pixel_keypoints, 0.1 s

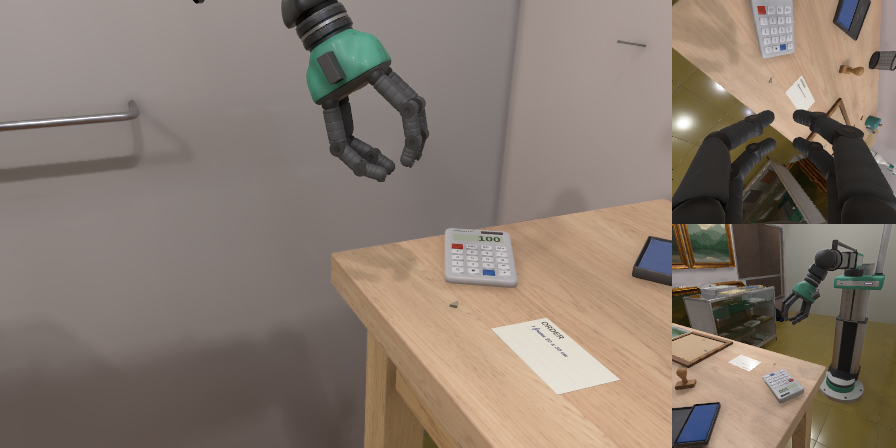R 67 -73 753, 48 87 11, 81 -40 -43, 20, tips 18 -18 146, 18 18 146, -18 18 146, -18 -18 146. Camera 422, 0 -92 -40

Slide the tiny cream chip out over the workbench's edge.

R522259487560413487593387477t500500501i500500500m500500500r500500500
